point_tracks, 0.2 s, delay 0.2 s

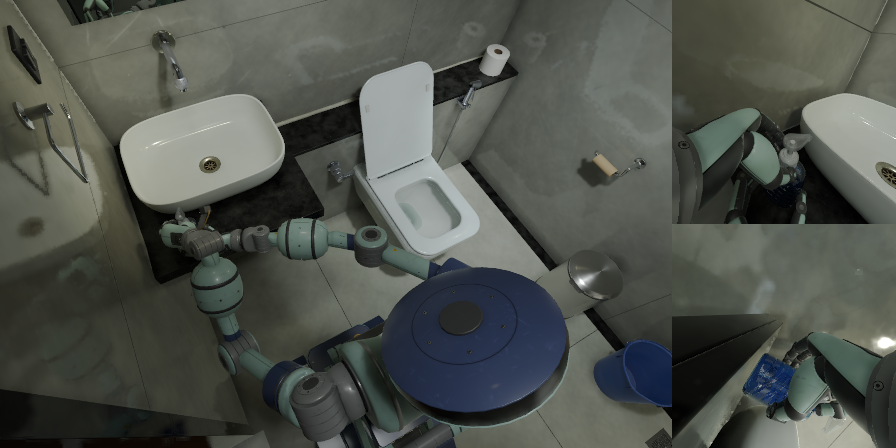R -431 34 1149, -80 -47 36, -59 70 -40, 63, tips 15 9 124, 21 87 125, 4 87 125, -13 87 122. L -436 2 1090, -11 -21 97, 99 -6 10, 26, tips 16 -27 124, 23 -64 125, 6 -73 124, -10 -40 59. Camera 1094, 6 -48 -87
0: (219.7, 254.2, 1.105)
1: (202.1, 224.6, 1.165)
2: (181.7, 244.1, 1.132)
3: (0.015, 0.009, 0.124)
4: (0.021, 0.087, 0.125)
5: (0.004, 0.087, 0.125)
6: (-0.013, 0.087, 0.122)
10: (169.7, 233.7, 0.974)
11: (191.0, 223.2, 1.093)
12: (174.3, 224.2, 1.088)
13: (0.016, -0.027, 0.124)
14: (0.023, -0.064, 0.125)
15: (0.006, -0.073, 0.124)
16: (-0.010, -0.040, 0.059)

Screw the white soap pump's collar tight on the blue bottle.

0: (219.6, 254.0, 1.106)
1: (200.2, 226.3, 1.163)
2: (183.6, 242.2, 1.136)
3: (0.018, 0.038, 0.119)
4: (0.021, 0.070, 0.124)
5: (0.003, 0.076, 0.124)
6: (-0.013, 0.084, 0.122)
10: (160.6, 232.7, 0.975)
11: (187.3, 224.2, 1.092)
12: (176.7, 222.3, 1.093)
13: (0.018, -0.058, 0.112)
14: (0.021, -0.048, 0.119)
15: (0.006, -0.059, 0.120)
16: (-0.010, -0.041, 0.057)
